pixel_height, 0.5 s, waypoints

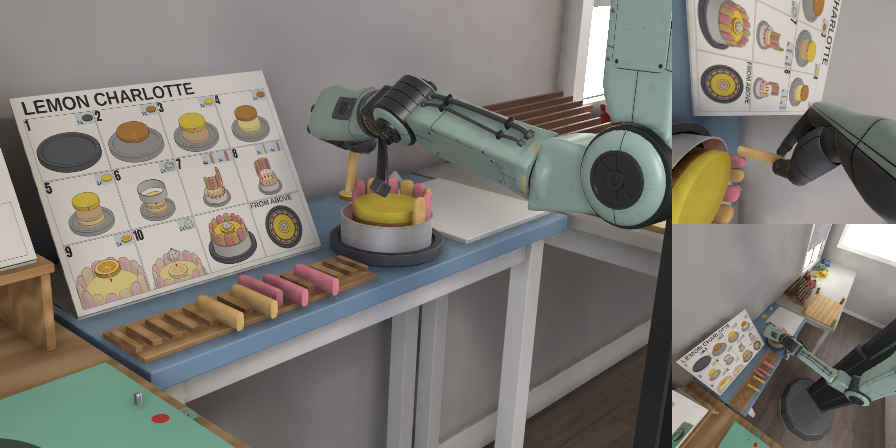R 32 316 1336, 24 47 85, -91 -20 36, 0, tips 19 42 148, 22 67 150, 8 53 77, -13 51 68. Base. Camera 486, 1 32 95, 100 -2 0

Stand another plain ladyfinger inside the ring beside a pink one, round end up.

R352161140500502501501t501509498i501491497m500500500r500500500 B500500500
